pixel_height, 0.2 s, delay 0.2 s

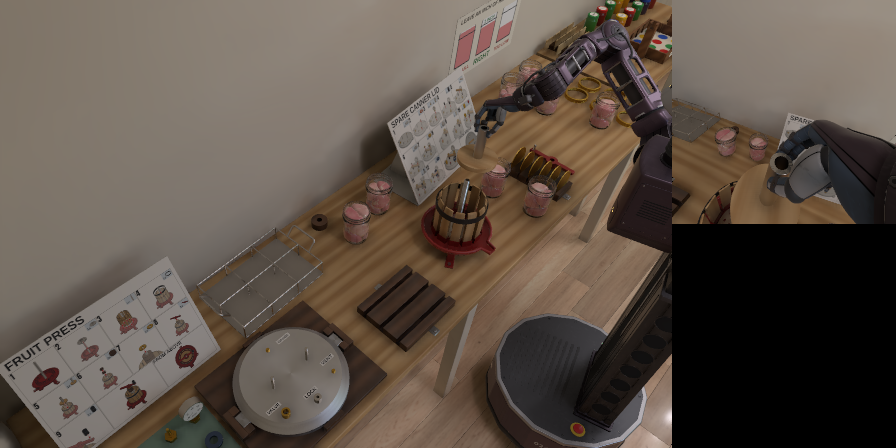R 396 949 1208, -34 89 -31, -67 0 75, 20, tips 13 23 104, 20 55 105, 5 55 105, -9 35 47, -18 35 42. Base. Camera 1331, 0 74 68, 100 0 0

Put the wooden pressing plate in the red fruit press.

R474145371500495500485t503523492i499488496m500489495r500500500l500500500 B500500500
